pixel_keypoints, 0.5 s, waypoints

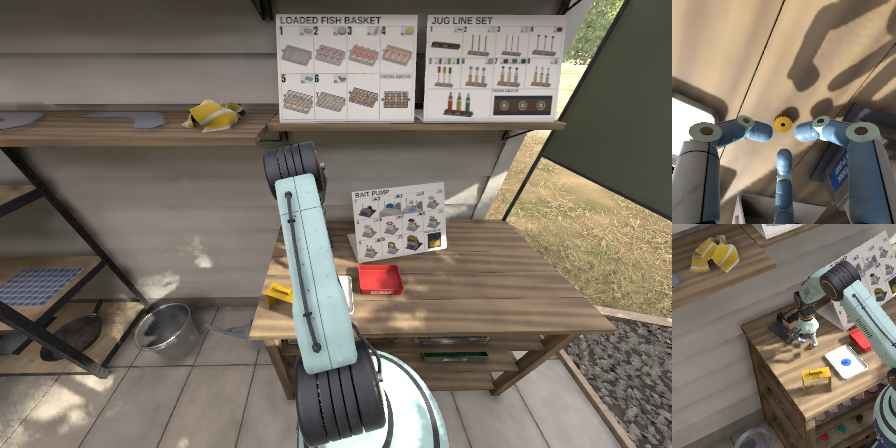R -87 141 936, -1 79 61, 2 -61 79, 27, tips 0 -22 132, 19 11 132, -18 11 132. Base. Head -90 38. Camera 718, 0 -79 -61

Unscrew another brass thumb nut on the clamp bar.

R477486454475529453482516462t500500501i501500501m499500501 B500500500
